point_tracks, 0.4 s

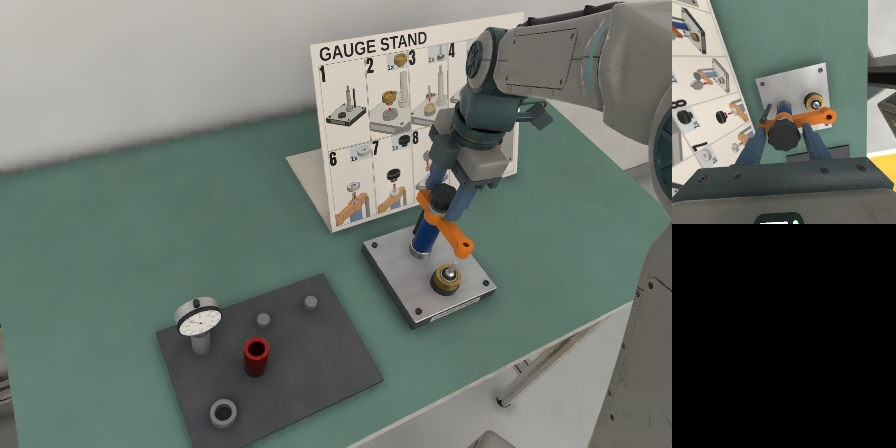R 156 -39 741, -15 62 77, 33 76 -55, 52. Base. Camera 1537, 15 -63 -77
0: (472.3, 133.3, 0.648)
1: (432.0, 178.3, 0.761)
2: (454.4, 215.0, 0.721)
base: (0.000, 0.000, 0.000)

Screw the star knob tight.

0: (472.6, 133.9, 0.648)
1: (419.8, 187.0, 0.745)
2: (466.6, 206.0, 0.736)
